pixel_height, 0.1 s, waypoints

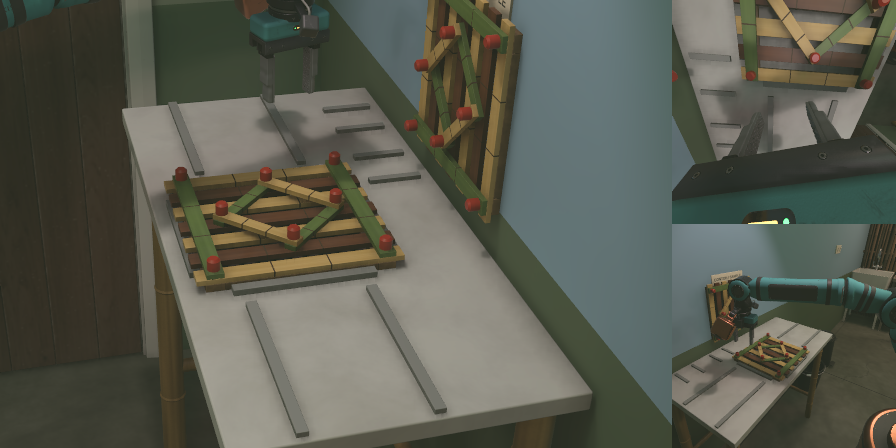R -44 704 1550, 0 100 1, -83 0 -55, 60. Camera 853, 2 52 85, 100 -4 0

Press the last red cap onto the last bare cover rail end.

R214082151499500499500
